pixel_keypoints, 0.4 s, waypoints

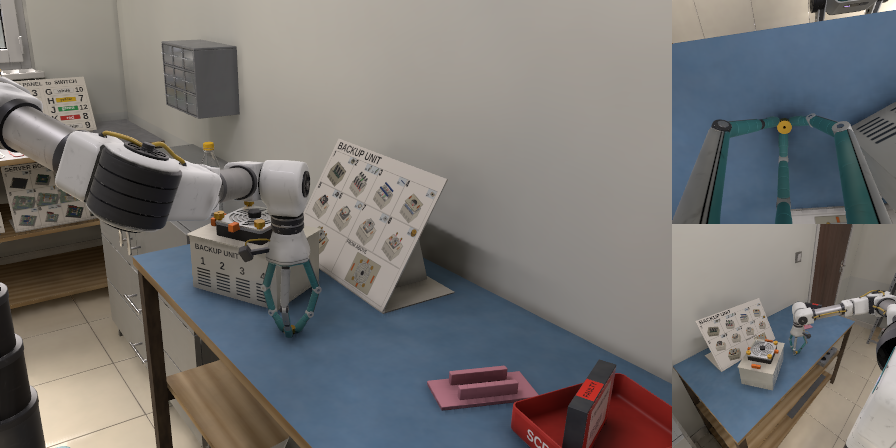R -88 200 1275, -1 94 34, 7 -34 94, 15, tips 0 -14 198, 12 8 199, -12 6 199. Base. Camera 1463, 1 -94 -35

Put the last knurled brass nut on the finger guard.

R452557495452647501453638490t500511496i482489492m518492493
